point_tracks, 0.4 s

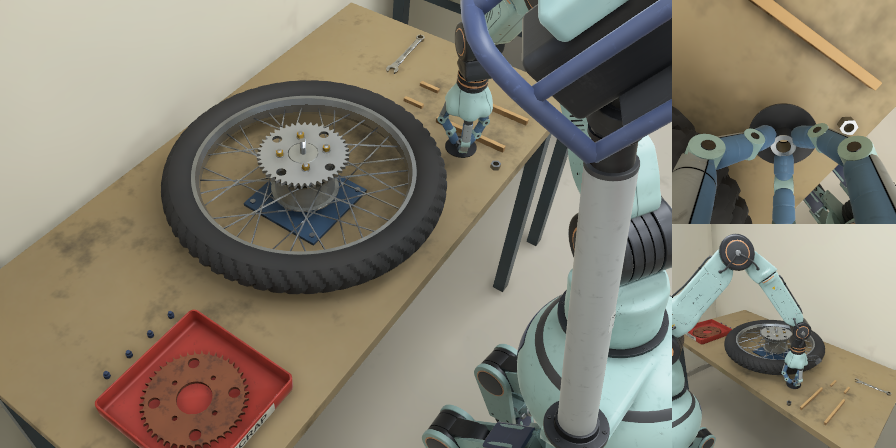R 262 -172 1507, 1 65 76, 83 43 -37, 15, tips 0 -17 146, 13 8 146, -13 7 146. Base. Camera 1083, -1 -66 -75
0: (468.9, 95.2, 1.416)
1: (453.6, 137.2, 1.513)
2: (468.7, 143.7, 1.500)
3: (0.000, -0.017, 0.146)
4: (0.013, 0.008, 0.146)
5: (-0.013, 0.007, 0.146)
base: (0.000, 0.000, 0.000)

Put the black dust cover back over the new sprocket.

0: (465.2, 54.2, 1.336)
1: (453.0, 103.2, 1.430)
2: (462.4, 106.8, 1.422)
3: (0.000, -0.005, 0.140)
4: (-0.001, 0.000, 0.137)
5: (0.002, -0.001, 0.137)
